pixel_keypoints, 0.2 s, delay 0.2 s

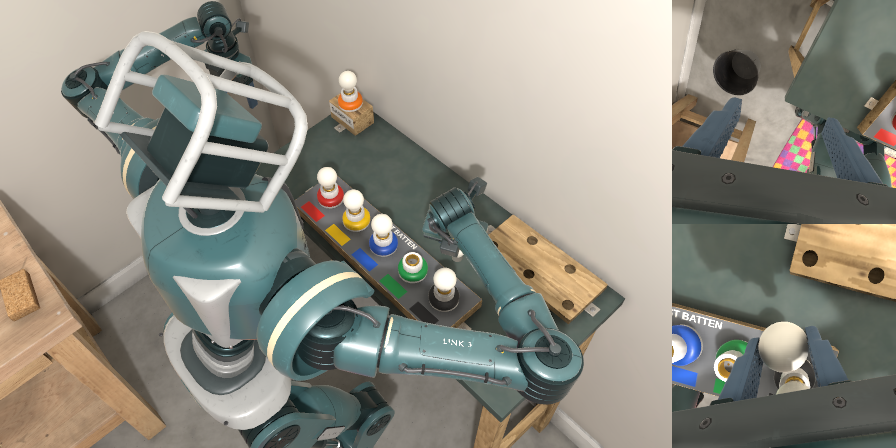R 242 42 1250, 23 31 92, 91 26 -31, 42. L -228 -301 1474, 12 57 81, 79 44 -42, 80. Base. Camera 1195, -11 -58 -81

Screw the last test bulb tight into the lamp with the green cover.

R575502499565527497591531503 L389246500 B500500500
